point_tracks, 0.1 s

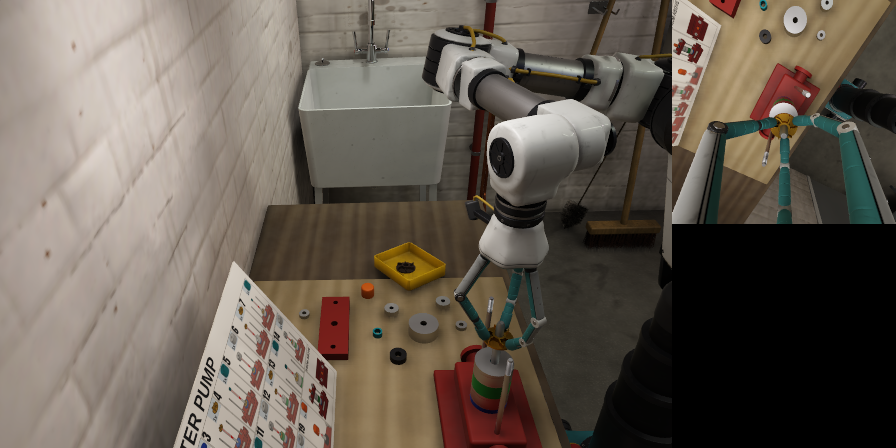R 238 158 775, 6 83 55, 100 -3 -6, 29, tips 0 -19 199, 19 11 200, -17 11 200. Camera 788, -5 -83 -56
0: (508.8, 267.1, 0.708)
1: (481.5, 332.1, 0.776)
2: (515.7, 331.7, 0.773)
3: (0.000, -0.019, 0.199)
4: (0.019, 0.011, 0.200)
5: (-0.017, 0.011, 0.200)

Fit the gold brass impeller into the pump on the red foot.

0: (506.8, 281.5, 0.722)
1: (485.0, 344.2, 0.789)
2: (508.5, 343.9, 0.787)
3: (0.000, -0.003, 0.194)
4: (-0.003, -0.002, 0.191)
5: (0.004, -0.002, 0.192)
